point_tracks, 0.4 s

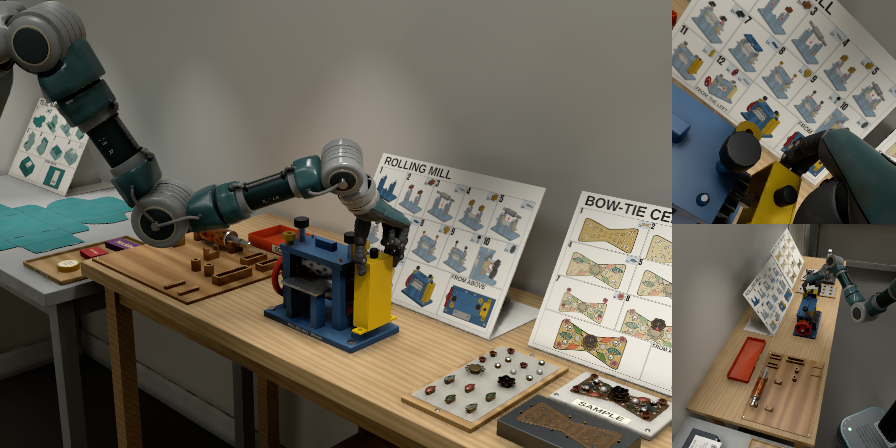R 75 69 1487, 0 96 29, 72 -20 67, 57, tips 15 8 124, 24 79 125, 6 79 125, -10 42 56, -22 42 51. Base. Camera 648, 0 -96 -29
0: (377.7, 197.0, 1.453)
1: (362.1, 266.9, 1.461)
2: (391.3, 256.9, 1.513)
3: (0.015, 0.008, 0.124)
4: (0.024, 0.079, 0.125)
5: (0.006, 0.079, 0.125)
6: (-0.010, 0.042, 0.056)
7: (-0.022, 0.042, 0.051)
base: (0.000, 0.000, 0.000)

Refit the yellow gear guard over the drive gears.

0: (368.9, 194.6, 1.468)
1: (356.2, 262.8, 1.482)
2: (379.7, 255.0, 1.523)
3: (0.016, 0.032, 0.121)
4: (0.023, 0.066, 0.123)
5: (0.006, 0.068, 0.123)
7: (-0.021, 0.041, 0.052)
